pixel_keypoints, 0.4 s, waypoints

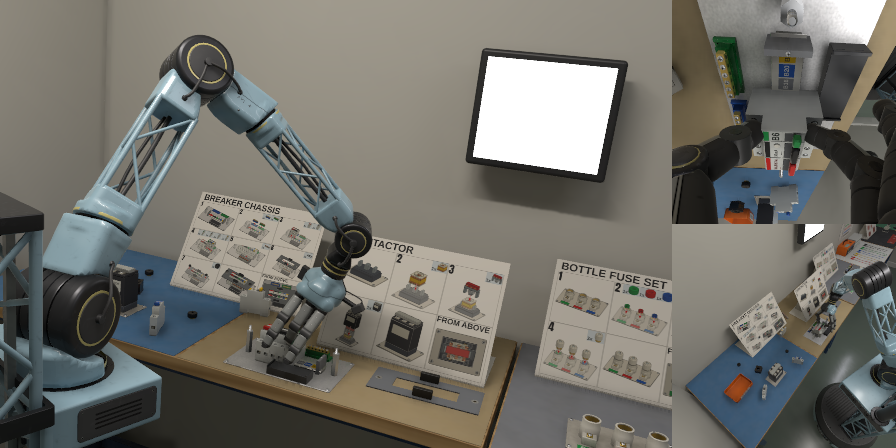R -87 252 1508, -45 82 34, -37 18 -91, 37, tips 0 -32 175, 30 95 176, 0 29 177, -30 95 176. Base. Camera 680, 11 -97 -23

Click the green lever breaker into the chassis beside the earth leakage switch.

R483608502465665498456674506t500535485i500500500m500449473r500500500 B500500500
